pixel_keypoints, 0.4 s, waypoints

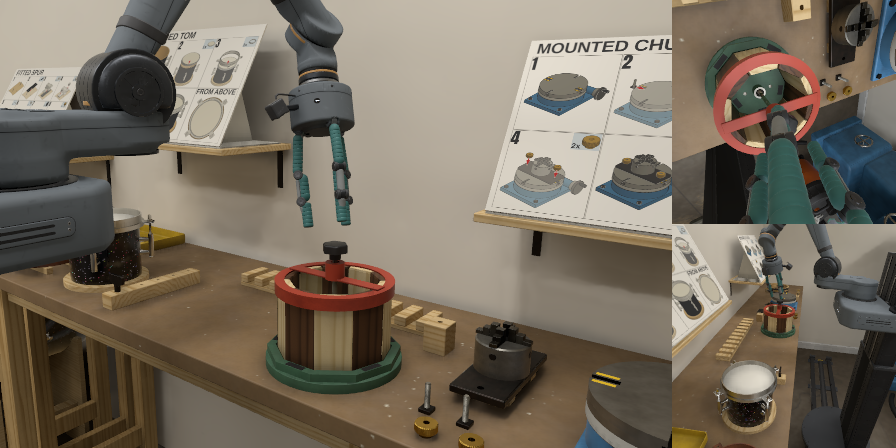R -7 -12 890, 9 99 -10, 99 -10 -10, 58. Base. Camera 414, 1 -98 -22

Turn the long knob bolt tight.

R495369466479489459514484522 B500500500
